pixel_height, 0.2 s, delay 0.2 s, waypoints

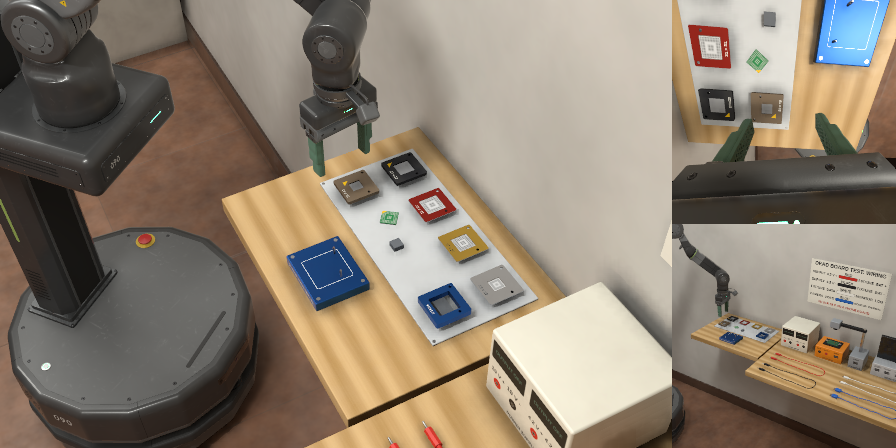R -41 942 1041, 0 100 0, -82 0 -58, 75. Camera 1054, -4 72 69, 100 5 0

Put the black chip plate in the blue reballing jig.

R396144077500516500500
